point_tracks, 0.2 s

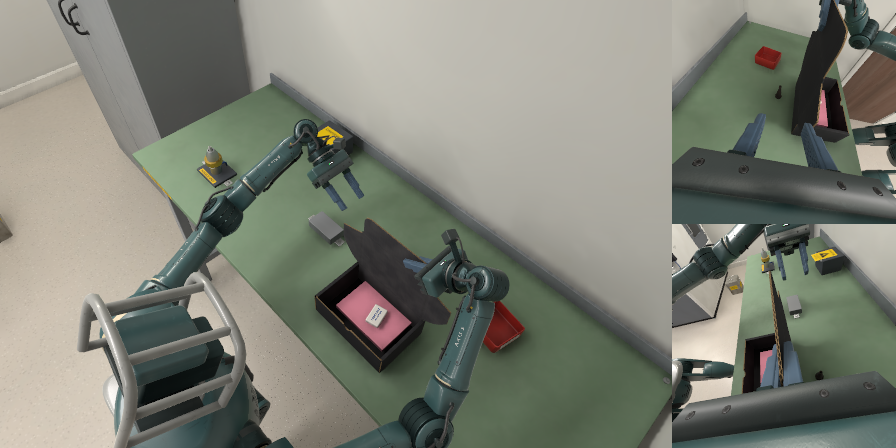R 168 86 1045, -55 -12 82, 73 -54 41, 3. L 39 -63 1214, 56 82 7, -74 54 -41, 51. Base. Camera 1136, 0 -61 -79
0: (450.8, 272.7, 0.946)
1: (406.7, 264.3, 1.040)
2: (413.5, 258.5, 1.049)
10: (323.9, 160.4, 1.206)
11: (339.9, 205.9, 1.200)
12: (359.6, 191.8, 1.229)
base: (0.000, 0.000, 0.000)

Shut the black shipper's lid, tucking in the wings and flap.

0: (450.8, 272.8, 0.946)
1: (406.9, 264.1, 1.040)
2: (413.3, 258.7, 1.049)
10: (326.0, 164.7, 1.208)
11: (342.1, 210.1, 1.202)
12: (361.7, 196.0, 1.230)
